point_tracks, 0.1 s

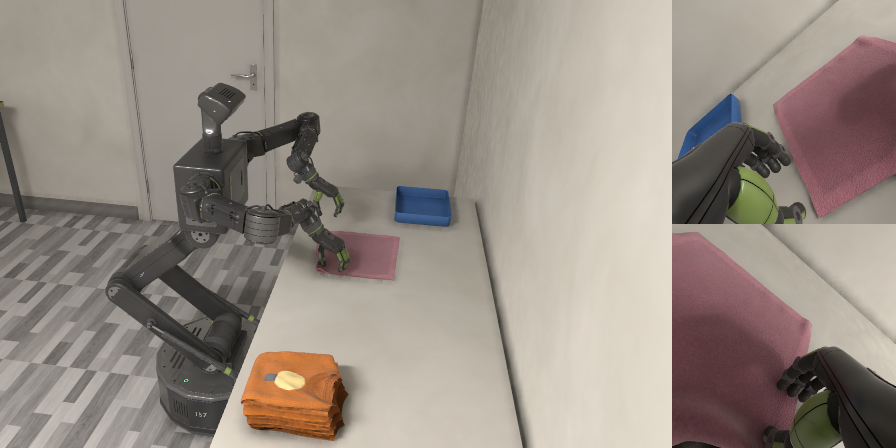R -11 135 1921, -3 88 47, 98 11 -14, 42, tips 15 18 124, 21 75 125, 4 75 125, -13 76 122, -28 78 110. L -30 -41 2117, 3 89 46, -99 -4 14, 43, tips 15 -18 124, 21 -76 125, 4 -76 125, -12 -76 122, -28 -78 109. Base. Camera 1827, 4 -88 -47
0: (332.8, 231.9, 1.864)
1: (322.8, 262.0, 1.925)
2: (340.8, 264.2, 1.916)
3: (0.015, 0.018, 0.124)
4: (0.021, 0.075, 0.125)
5: (0.004, 0.075, 0.125)
6: (-0.013, 0.076, 0.122)
7: (-0.028, 0.078, 0.110)
10: (325.7, 182.0, 2.062)
11: (318.6, 211.6, 2.121)
12: (335.4, 212.1, 2.112)
13: (0.015, -0.018, 0.124)
14: (0.021, -0.076, 0.125)
15: (0.004, -0.076, 0.125)
16: (-0.012, -0.076, 0.122)
17: (-0.028, -0.078, 0.109)
base: (0.000, 0.000, 0.000)

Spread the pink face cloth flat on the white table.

0: (332.8, 232.5, 1.865)
1: (322.7, 262.5, 1.926)
2: (340.8, 264.7, 1.917)
10: (325.7, 182.0, 2.062)
11: (318.7, 211.6, 2.121)
12: (335.4, 212.1, 2.112)
14: (0.021, -0.075, 0.125)
16: (-0.012, -0.077, 0.122)
